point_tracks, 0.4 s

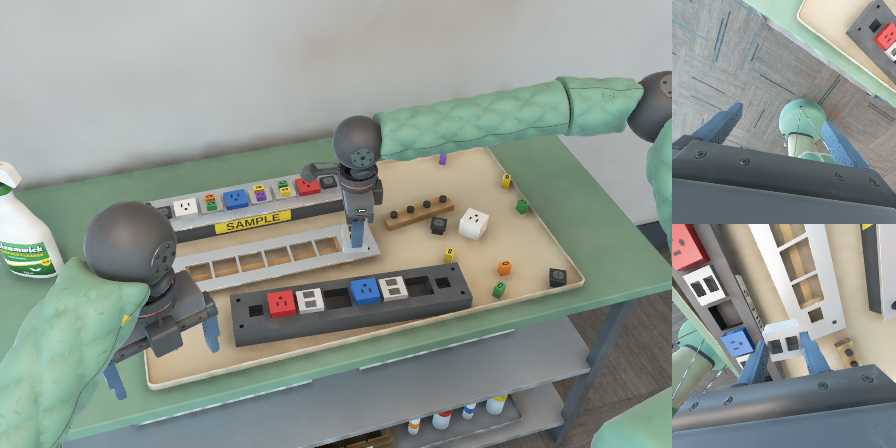R 35 13 1247, -1 71 71, -10 -70 70, 44. L -205 170 810, -1 71 70, 83 -38 40, 110. Camera 1004, 1 -71 -70
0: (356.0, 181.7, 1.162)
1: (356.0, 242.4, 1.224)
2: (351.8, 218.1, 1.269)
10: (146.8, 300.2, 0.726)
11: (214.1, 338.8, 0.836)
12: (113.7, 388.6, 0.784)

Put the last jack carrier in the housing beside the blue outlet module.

0: (340.4, 220.4, 1.108)
1: (342.0, 279.3, 1.174)
2: (336.6, 258.2, 1.210)
10: (146.7, 300.4, 0.726)
11: (213.8, 338.9, 0.836)
12: (113.4, 388.7, 0.784)
